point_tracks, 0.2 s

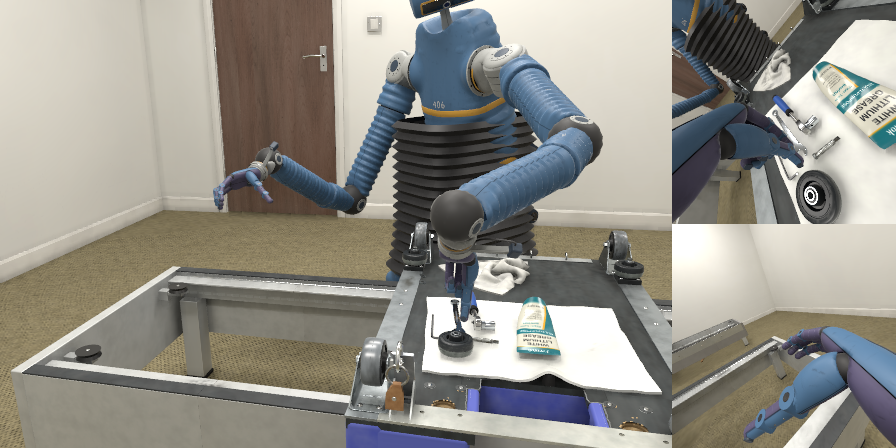R -258 -68 1622, 23 68 -70, -95 1 -30, 116, tips 15 -27 139, 23 111 142, 6 111 142, -11 112 137. L 243 166 1080, 2 97 26, -25 26 -93, 2, tips 17 -29 144, 15 -58 142, 6 -35 82, -9 -32 71. Camera 517, -2 -96 -27
0: (240.3, 173.5, 1.706)
1: (268.5, 199.3, 1.642)
2: (220.8, 199.3, 1.602)
3: (0.015, -0.027, 0.139)
4: (0.023, 0.111, 0.142)
5: (0.006, 0.111, 0.142)
6: (-0.011, 0.112, 0.137)
10: (464.9, 250.1, 1.049)
11: (462.2, 312.4, 1.070)
12: (462.6, 307.7, 1.091)
13: (0.017, -0.029, 0.144)
14: (0.015, -0.058, 0.142)
15: (0.006, -0.035, 0.082)
16: (-0.009, -0.032, 0.071)

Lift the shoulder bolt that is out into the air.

0: (240.1, 173.9, 1.706)
1: (268.3, 199.6, 1.642)
2: (220.6, 199.7, 1.602)
10: (465.3, 251.6, 1.049)
11: (462.6, 313.7, 1.071)
12: (463.0, 309.3, 1.090)
13: (0.016, -0.024, 0.143)
16: (-0.008, -0.031, 0.071)
